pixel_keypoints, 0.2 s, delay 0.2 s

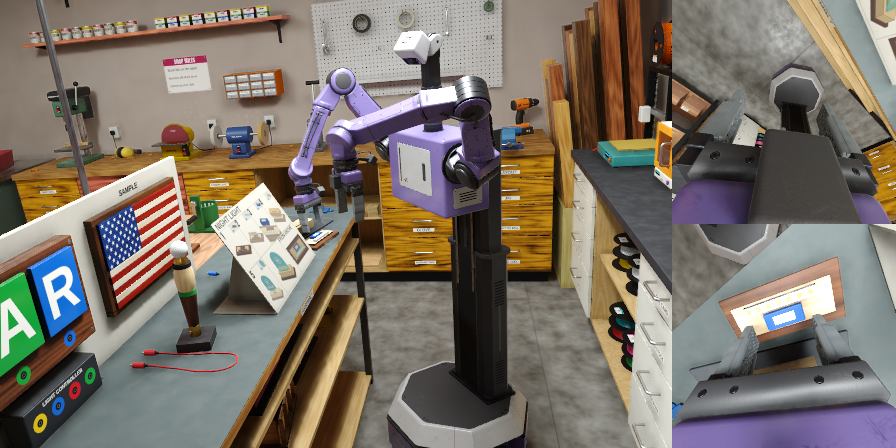R -83 6 2071, 20 95 24, -60 31 -74, 70. L 40 -31 1577, 10 94 32, -41 -25 88, 94. Base. Camera 718, -10 -94 -32

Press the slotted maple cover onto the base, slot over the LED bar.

R465443511483486503457495519 L509419500 B500500500
